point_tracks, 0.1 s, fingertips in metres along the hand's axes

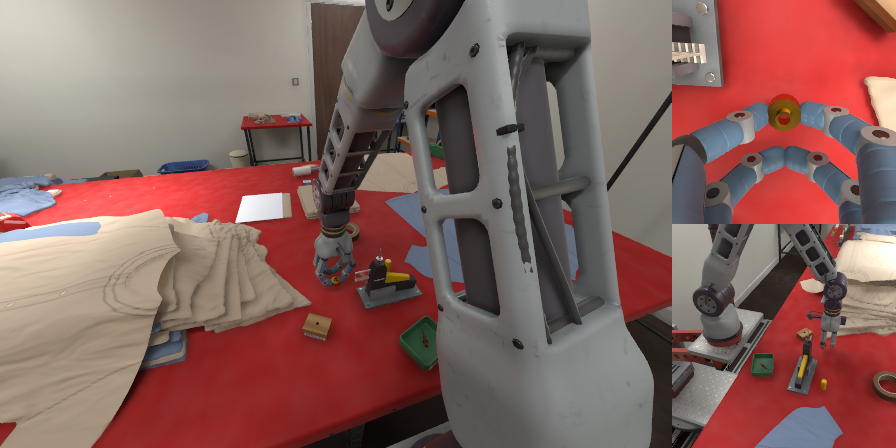R -6 142 644, 0 83 56, -93 20 -30, 19, tips 19 -17 146, 18 18 146, -18 6 142, -18 -5 142. Base. Camera 527, 0 -83 -55
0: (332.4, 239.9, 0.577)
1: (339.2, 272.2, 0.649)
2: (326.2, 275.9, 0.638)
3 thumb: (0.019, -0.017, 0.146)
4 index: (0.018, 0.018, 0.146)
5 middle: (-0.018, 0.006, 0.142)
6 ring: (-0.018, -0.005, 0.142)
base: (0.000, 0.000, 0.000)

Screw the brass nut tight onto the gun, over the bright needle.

0: (335.5, 230.3, 0.558)
1: (339.3, 264.8, 0.630)
2: (331.8, 268.0, 0.620)
3 thumb: (0.019, 0.001, 0.139)
4 index: (0.018, -0.008, 0.135)
5 middle: (-0.018, -0.007, 0.135)
6 ring: (-0.018, 0.007, 0.135)
